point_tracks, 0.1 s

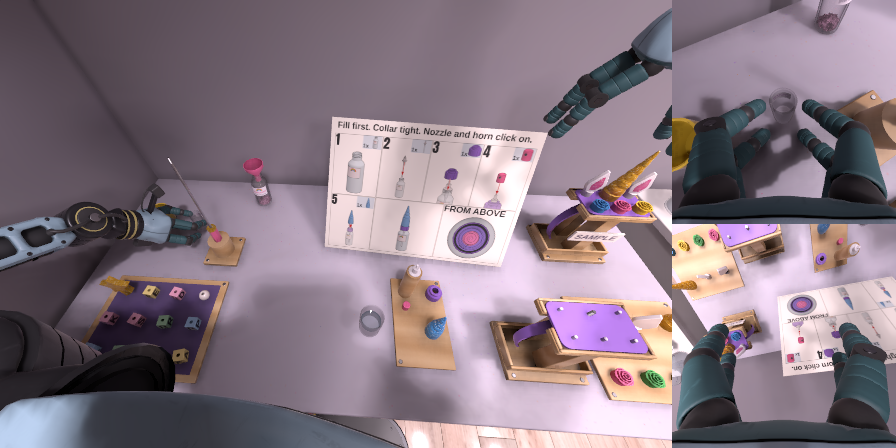R 362 -124 345, 0 62 79, -96 -23 18, 112, tips 19 -66 131, 19 66 131, -19 66 131, -19 -66 131. L -363 2 667, 38 0 93, 84 43 -34, 37, tips 19 26 131, 19 -26 131, -19 -24 130, -19 24 130. Base. Head 17 52. Camera 558, 0 -62 -79
0: (716.9, 13.9, 0.250)
1: (672.3, 136.5, 0.333)
2: (556.5, 119.9, 0.357)
3: (0.019, -0.066, 0.131)
4: (0.019, 0.066, 0.131)
5: (-0.019, 0.066, 0.131)
6: (-0.019, -0.066, 0.131)
10: (141.0, 223.7, 0.556)
11: (198.6, 228.7, 0.658)
12: (184.0, 219.1, 0.677)
13: (0.019, 0.026, 0.131)
14: (0.019, -0.026, 0.131)
15: (-0.019, -0.024, 0.130)
16: (-0.019, 0.024, 0.130)
base: (0.000, 0.000, 0.000)
head: (0.295, 0.905)

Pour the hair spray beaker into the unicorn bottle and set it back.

0: (717.6, 13.8, 0.250)
1: (672.6, 136.6, 0.333)
2: (556.8, 119.9, 0.356)
10: (140.9, 223.8, 0.556)
11: (198.5, 228.7, 0.657)
12: (184.1, 219.1, 0.677)
13: (0.019, 0.027, 0.131)
14: (0.019, -0.027, 0.131)
15: (-0.019, -0.026, 0.131)
16: (-0.019, 0.026, 0.131)
